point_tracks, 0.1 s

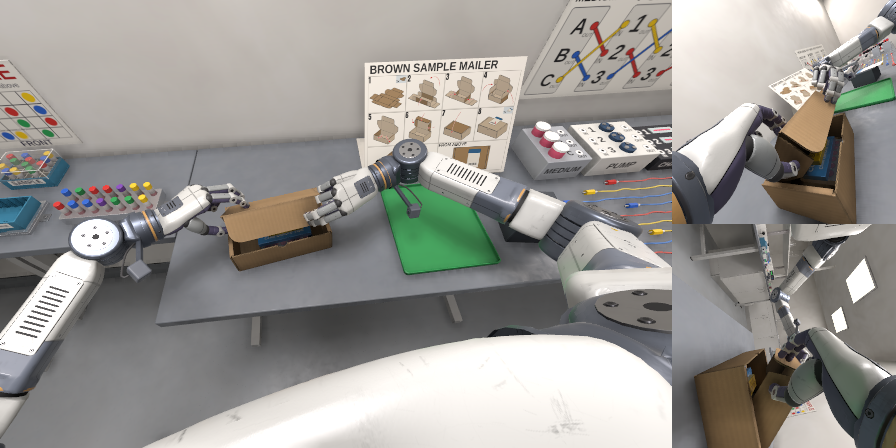R -39 -23 617, -80 27 53, -41 39 -82, 44, tips 15 16 124, 23 74 125, 6 77 125, -10 42 59, -21 41 54. L -216 -16 602, 56 16 81, -52 83 19, 51, tips 16 -14 124, 24 -81 126, 7 -80 126, -10 -40 66, -21 -39 60. Base. Head -19 55. Camera 613, 0 -58 -82
0: (364.2, 194.1, 0.553)
1: (323.4, 207.2, 0.643)
2: (309.6, 217.8, 0.590)
3: (0.015, 0.016, 0.124)
4: (0.023, 0.074, 0.125)
5: (0.006, 0.077, 0.125)
6: (-0.010, 0.042, 0.059)
7: (-0.021, 0.041, 0.054)
10: (175.3, 202.8, 0.505)
11: (225.5, 229.2, 0.609)
12: (240.6, 201.3, 0.596)
13: (0.016, -0.014, 0.124)
14: (0.024, -0.081, 0.126)
15: (0.007, -0.080, 0.126)
16: (-0.010, -0.040, 0.066)
17: (-0.021, -0.039, 0.060)
base: (0.000, 0.000, 0.000)
head: (-0.323, 0.957)

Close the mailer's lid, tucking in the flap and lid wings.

0: (363.7, 194.1, 0.554)
1: (322.8, 207.6, 0.643)
2: (309.7, 217.7, 0.593)
3: (0.015, 0.019, 0.123)
5: (0.006, 0.075, 0.125)
6: (-0.010, 0.042, 0.058)
10: (176.1, 203.0, 0.506)
11: (226.4, 228.8, 0.610)
12: (240.9, 202.3, 0.597)
13: (0.015, -0.016, 0.124)
14: (0.024, -0.078, 0.125)
15: (0.007, -0.079, 0.126)
